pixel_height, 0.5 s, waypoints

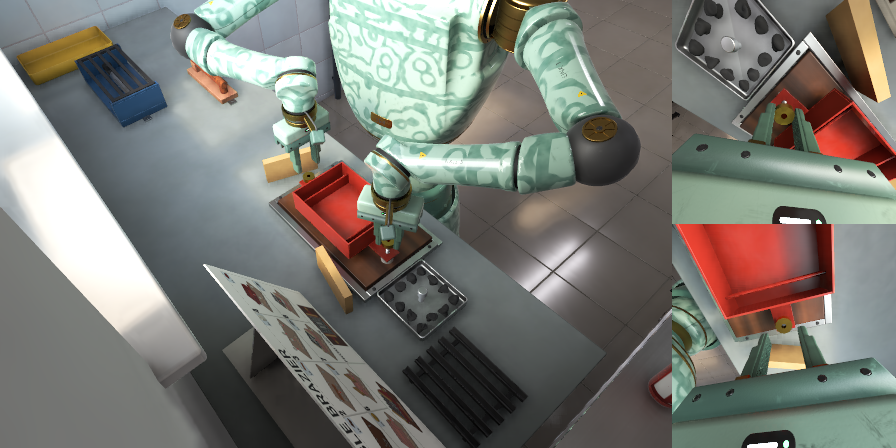R -104 719 751, -1 100 0, -78 -1 -63, 39. L 63 743 547, 0 100 0, -94 0 35, 25. Base. Camera 828, -4 78 62, 100 5 0

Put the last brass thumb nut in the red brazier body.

R306161110 L387244071500500500475 B500500500
